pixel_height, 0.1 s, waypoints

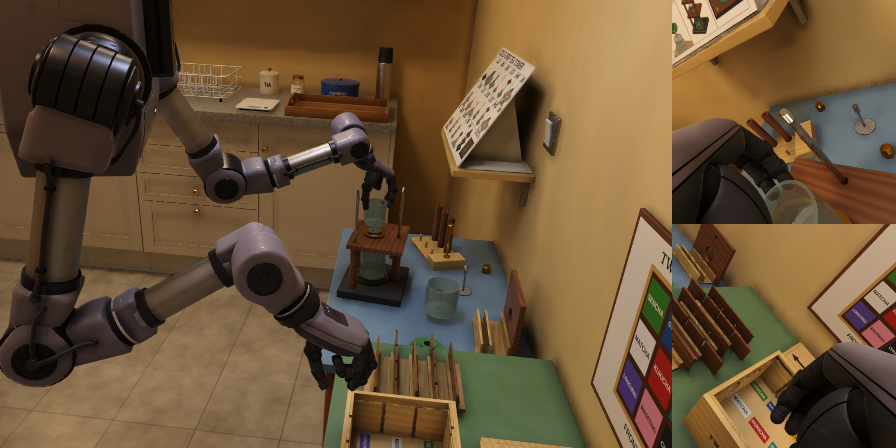R 29 541 670, 3 100 -4, 98 -2 21, 24, tips 15 27 125, 22 66 125, 5 66 125, -11 40 66, -27 38 60. L 135 548 1388, -3 100 -2, -82 -4 -57, 51, tips 15 -11 124, 23 -76 125, 5 -77 125, -12 -43 56, -28 -40 51. Base. Camera 792, 2 40 91, 100 -5 0

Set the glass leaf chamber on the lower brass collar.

R337378251500500500499t500500500i500500500m500501500r500500500l500500500 L378203244500500500486t500485499i499508499m500508498r500501500l500501500 B500500500
